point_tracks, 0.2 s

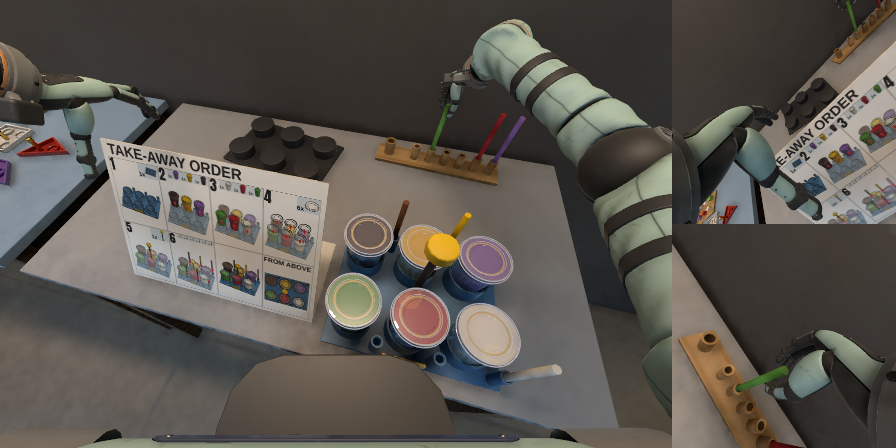R 273 -283 672, 0 56 83, 0 -83 56, 27, tips 12 19 104, 20 60 105, 5 59 105. L -294 -112 385, 0 55 83, -24 81 -54, 81, tips 13 24 95, 18 -102 96, 3 -103 97. Base. Head 0 52. Camera 583, 0 -55 -83
0: (465.5, 55.7, 0.572)
1: (448.6, 113.7, 0.658)
2: (444.1, 102.2, 0.685)
3: (0.012, 0.019, 0.104)
4: (0.020, 0.060, 0.105)
5: (0.005, 0.059, 0.105)
10: (52.0, 51.1, 0.285)
11: (101.0, 168.1, 0.358)
12: (147.8, 121.2, 0.411)
13: (0.013, 0.024, 0.095)
14: (0.018, -0.102, 0.096)
15: (0.003, -0.103, 0.097)
base: (0.000, 0.000, 0.000)
head: (0.000, 0.900)

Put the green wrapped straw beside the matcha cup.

0: (464.9, 56.4, 0.574)
1: (448.1, 114.1, 0.660)
2: (443.7, 102.6, 0.687)
10: (52.1, 51.1, 0.284)
11: (101.0, 168.1, 0.358)
12: (147.8, 121.2, 0.411)
